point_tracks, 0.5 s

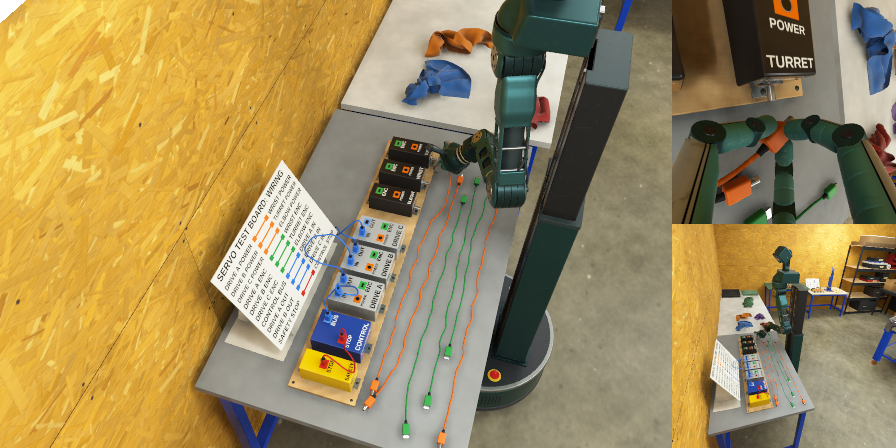R 362 -216 2062, -9 -10 99, 77 -64 0, 11, tips 0 -17 150, 8 5 147, -14 8 150. Base. Camera 1556, -5 -62 -78
0: (455.2, 157.3, 1.943)
1: (441.5, 160.5, 2.062)
2: (448.8, 154.4, 2.062)
3: (0.000, -0.017, 0.150)
4: (0.008, 0.005, 0.147)
5: (-0.014, 0.008, 0.150)
base: (0.000, 0.000, 0.000)

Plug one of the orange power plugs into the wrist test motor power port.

0: (455.9, 156.2, 1.936)
1: (443.2, 158.4, 2.054)
2: (447.8, 154.5, 2.055)
3: (0.000, 0.000, 0.142)
4: (-0.006, -0.004, 0.137)
5: (0.007, -0.008, 0.136)
